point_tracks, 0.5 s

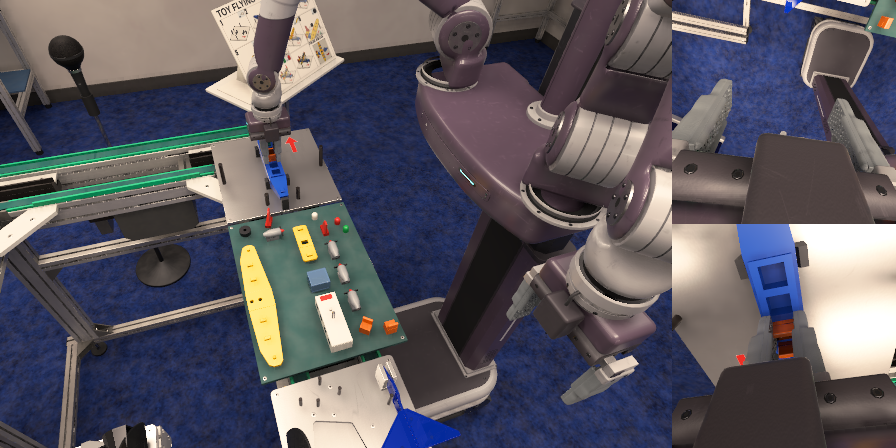R -161 -169 1068, -4 66 75, -95 21 -23, 19. L 241 142 487, -3 66 75, -32 -72 62, 94. Base. Camera 1685, 3 -66 -75
0: (266.5, 114.2, 0.978)
1: (278.2, 153.7, 1.073)
2: (262.8, 156.4, 1.064)
10: (598.8, 290.5, 0.397)
11: (517.6, 305.7, 0.522)
12: (580.4, 396.4, 0.451)
base: (0.000, 0.000, 0.000)

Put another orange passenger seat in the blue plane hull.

0: (266.2, 112.3, 0.974)
1: (280.9, 151.6, 1.071)
2: (259.5, 155.3, 1.058)
10: (599.0, 290.6, 0.397)
11: (517.6, 305.8, 0.522)
12: (580.5, 396.4, 0.451)
